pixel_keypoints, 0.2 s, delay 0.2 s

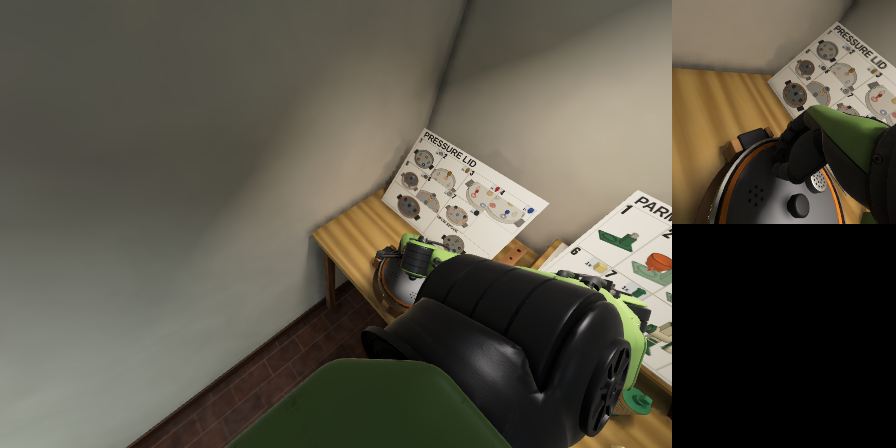R 200 104 789, 0 58 82, 33 -77 55, 18, tips 15 29 124, 24 62 125, 6 63 126, -10 41 58. Base. Head -37 54. Camera 785, 0 -58 -81

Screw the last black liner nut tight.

R575518502561551511568548492t501515496i499494498m500491497r500501498 B500500500
